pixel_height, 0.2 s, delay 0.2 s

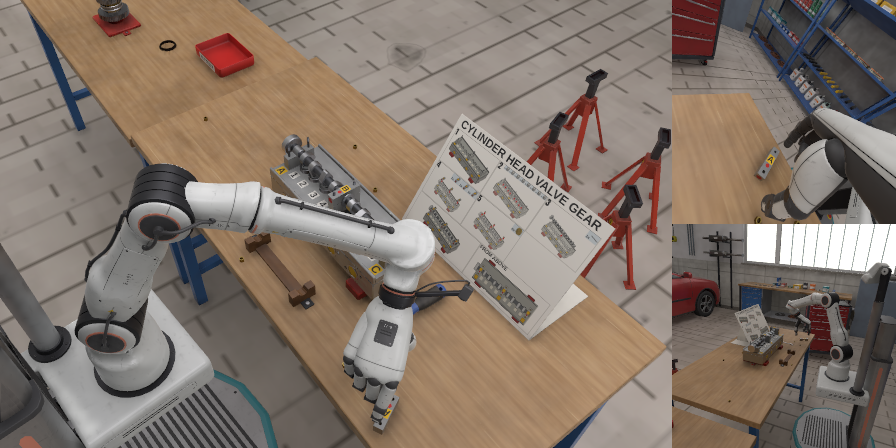R 92 1103 541, -1 100 1, -36 0 -93, 64, tips 21 8 176, 22 125 178, 9 62 105, -14 57 94, -30 55 85. Base. Camera 1178, 0 76 65, 100 0 0

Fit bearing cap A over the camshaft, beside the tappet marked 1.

R388402049499514500501t500500500m500500500r500500500l500500500 B500500500
